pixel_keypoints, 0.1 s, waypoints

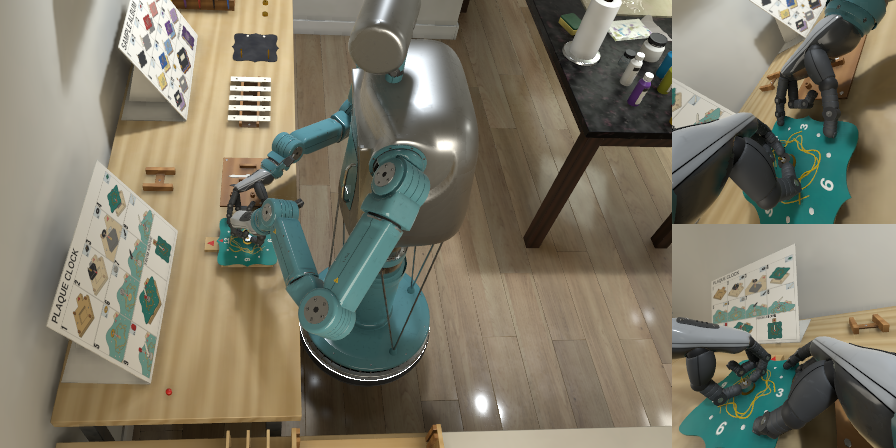R -231 -12 1624, 0 100 -6, -100 -1 -10, 50, tips 17 -1 124, 16 94 126, 5 35 76. L -228 43 1593, -8 62 78, 88 42 -24, 6, tips 18 -32 106, 18 -62 107, 6 -44 72. Base. Camera 1333, 8 -61 -79

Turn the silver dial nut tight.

R412425500426493502397492501t498500500i499499500m500500500 L410479500414527500410519501t501483491i503516492m500500497 B500500500
